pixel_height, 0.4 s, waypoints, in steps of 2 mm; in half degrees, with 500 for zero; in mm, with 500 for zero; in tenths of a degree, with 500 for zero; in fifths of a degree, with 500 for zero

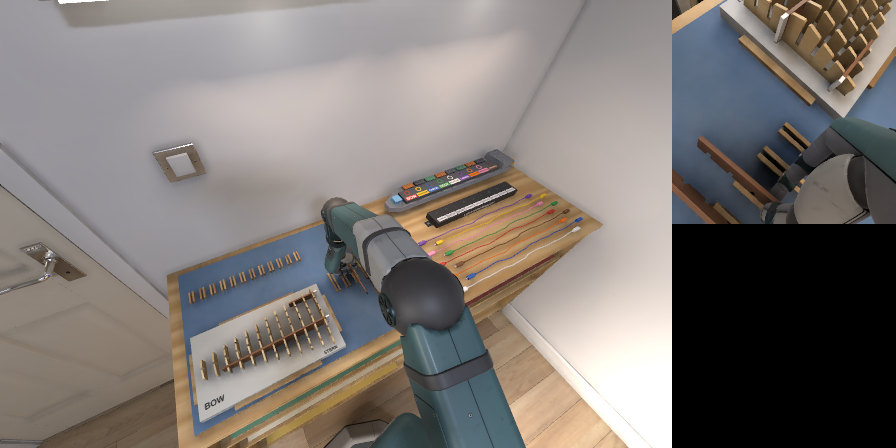R 46 696 428, 56 80 20, -70 59 -40, 0, tips 15 37 124, 16 56 125, 6 44 69. Base. Head 52 49. Camera 1562, 0 75 66, 100 0 0

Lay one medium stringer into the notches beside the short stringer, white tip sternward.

R349266439500501501500t500502500i500498500m500500500 B500500500 E498501
